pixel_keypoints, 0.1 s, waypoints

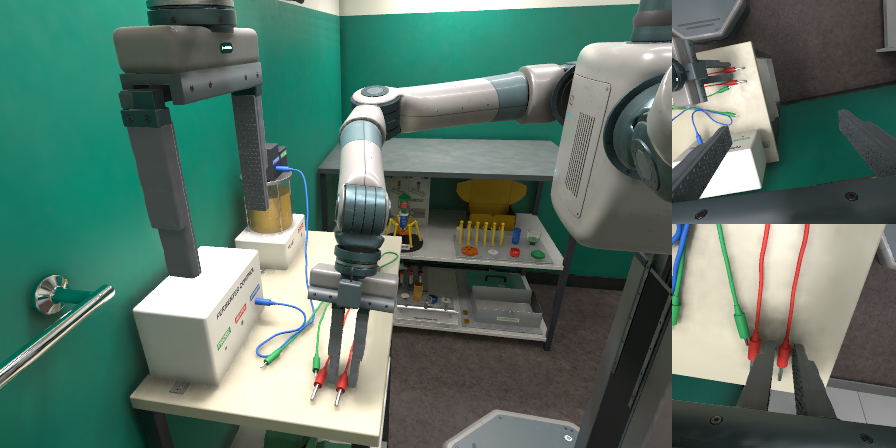R 12 234 628, -10 99 13, 97 13 -19, 20. L -103 1 378, 3 91 41, -24 41 -88, 128. Camera 490, -3 -91 -41

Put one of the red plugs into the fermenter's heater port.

R515607500500716497513721503 L369301501
